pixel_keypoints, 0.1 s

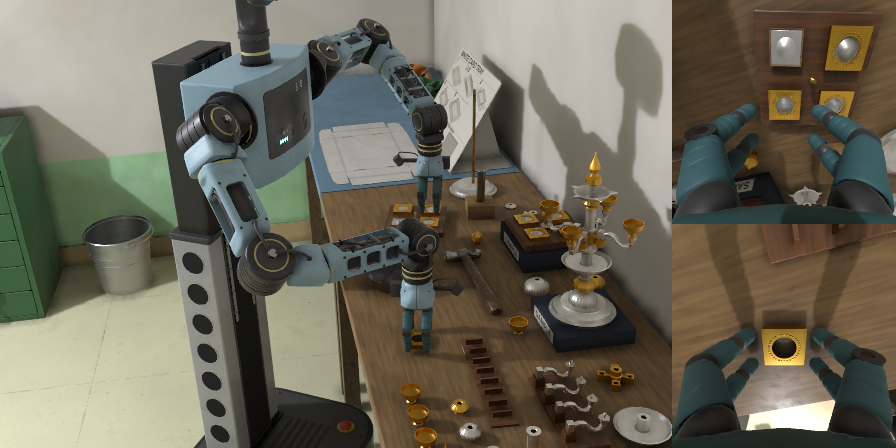R 168 225 1649, 6 89 45, -14 45 -88, 60, tips 19 -38 131, 19 38 131, -19 38 131, -19 -38 131. L 239 -57 2059, 6 89 45, 18 -45 88, 57, tips 19 37 131, 19 -37 131, -19 -37 131, -19 36 131. Base. Camera 967, -6 -89 -45

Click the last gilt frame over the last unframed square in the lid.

R580588500582649497580678503t500505500i500495500m500495500r500505500 L592400500594457498591474502t500500500i500500500m500500500r500500500 B500500500
